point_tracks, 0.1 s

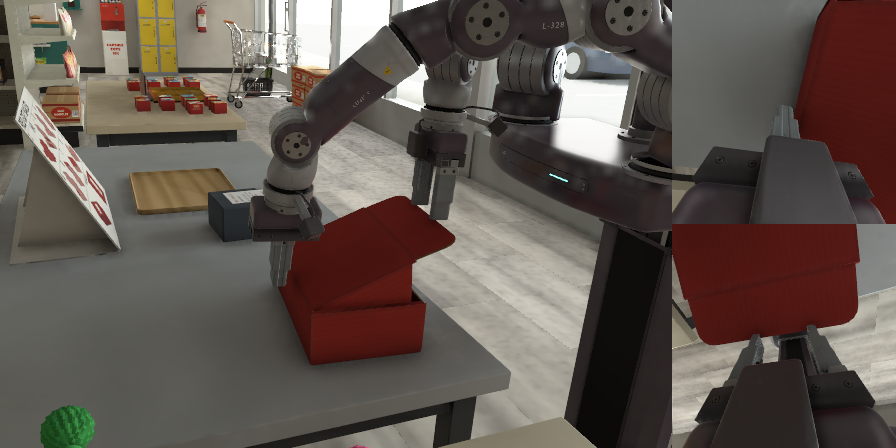R 149 -31 958, -9 94 32, -27 -34 90, 64. L -86 76 902, -14 87 48, 96 -1 29, 0. Base. Camera 472, 4 -94 -34
0: (439.9, 128.6, 0.919)
1: (439.8, 211.9, 0.920)
2: (418.4, 195.7, 0.996)
10: (285.5, 203.3, 0.845)
11: (284.0, 273.7, 0.905)
12: (270.9, 274.1, 0.899)
base: (0.000, 0.000, 0.000)

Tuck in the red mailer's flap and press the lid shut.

0: (441.2, 150.7, 0.932)
1: (444.3, 232.7, 0.935)
2: (422.8, 215.2, 1.011)
10: (285.5, 207.5, 0.847)
11: (284.0, 277.5, 0.907)
12: (270.7, 277.9, 0.901)
